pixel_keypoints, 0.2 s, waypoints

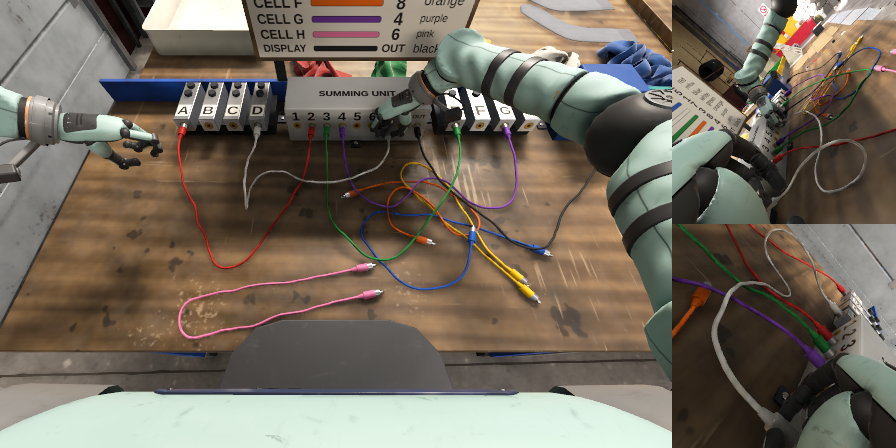R 115 -199 650, 0 43 90, -100 -2 1, 2, tips 16 28 90, 15 48 93, 5 38 53. L -320 -110 489, 28 36 89, -91 38 13, 14, tips 14 -21 91, 15 -58 92, 6 -37 62. Base. Head 0 57. Camera 529, 0 -46 -89

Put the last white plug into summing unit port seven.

R559295509553363508546363508t502520488i505479484m500500500 L238328502305410502323396501t499500500i500500500m500500500 B501500500 E501499
